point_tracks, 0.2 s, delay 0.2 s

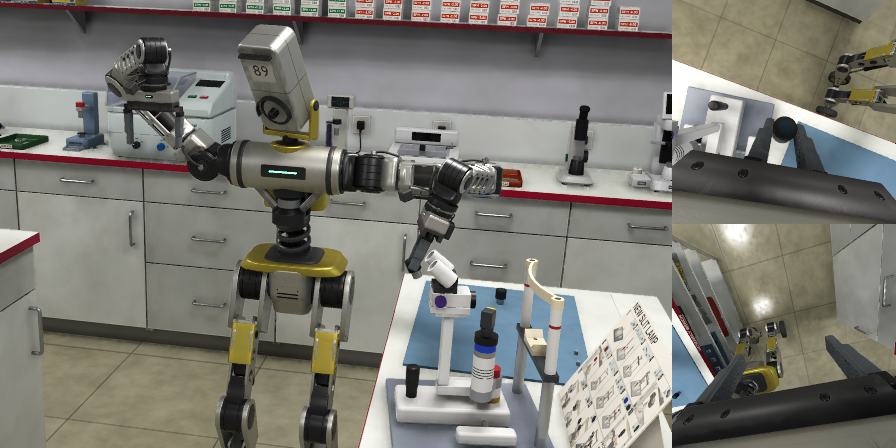R -430 -197 1923, -4 96 28, -98 -9 16, 110. L 169 83 1761, -39 89 25, 2 -26 97, 29. Base. Camera 846, 4 -96 -28
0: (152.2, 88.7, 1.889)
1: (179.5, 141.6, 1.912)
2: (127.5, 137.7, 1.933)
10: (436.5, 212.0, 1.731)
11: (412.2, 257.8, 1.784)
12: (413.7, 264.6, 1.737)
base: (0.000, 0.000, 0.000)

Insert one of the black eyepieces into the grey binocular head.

0: (152.1, 88.7, 1.889)
1: (179.4, 141.6, 1.912)
2: (127.4, 137.8, 1.933)
10: (419.7, 188.2, 1.647)
11: (408.2, 244.3, 1.678)
12: (410.0, 246.5, 1.657)
